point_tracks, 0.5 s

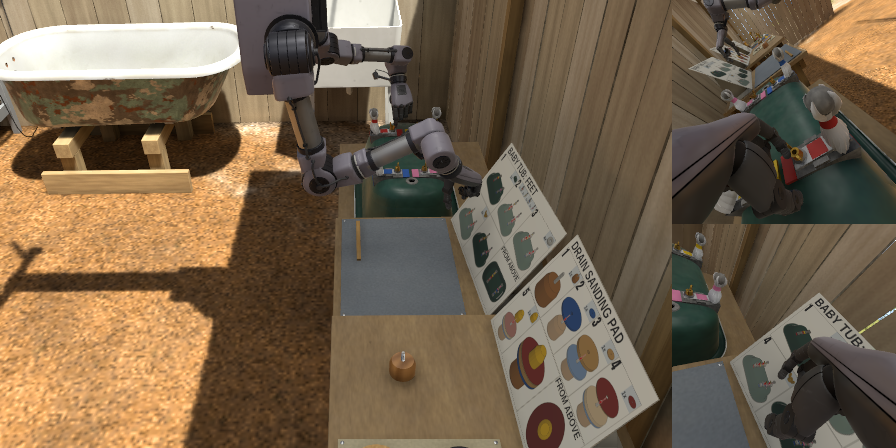R 333 -65 1634, 3 80 60, 83 -35 43, 30, tips 15 15 124, 23 77 125, 5 43 74, -11 40 66, -27 38 59. L 227 -387 2256, 4 80 60, -11 -60 79, 27, tips 15 -15 124, 23 -71 125, 5 -43 74, -11 -40 66, -27 -37 60. Base. Camera 1111, -3 -80 -60
0: (461.6, 161.6, 1.561)
1: (450.2, 202.5, 1.623)
2: (463.9, 196.3, 1.644)
3: (0.015, 0.015, 0.124)
4: (0.023, 0.077, 0.125)
5: (0.005, 0.043, 0.074)
6: (-0.011, 0.040, 0.066)
7: (-0.027, 0.038, 0.059)
10: (396.1, 90.6, 2.184)
11: (394.2, 117.4, 2.275)
12: (396.5, 123.1, 2.238)
13: (0.015, -0.015, 0.124)
14: (0.023, -0.071, 0.125)
15: (0.005, -0.043, 0.074)
16: (-0.011, -0.040, 0.066)
17: (-0.027, -0.037, 0.060)
base: (0.000, 0.000, 0.000)

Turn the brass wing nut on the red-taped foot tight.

0: (461.3, 161.8, 1.561)
1: (449.9, 202.7, 1.622)
2: (463.6, 196.5, 1.644)
4: (0.024, 0.077, 0.125)
6: (-0.012, 0.041, 0.065)
7: (-0.027, 0.038, 0.060)
10: (388.2, 89.0, 2.201)
11: (386.4, 115.4, 2.294)
12: (388.8, 121.6, 2.253)
14: (0.024, -0.080, 0.126)
17: (-0.027, -0.037, 0.059)
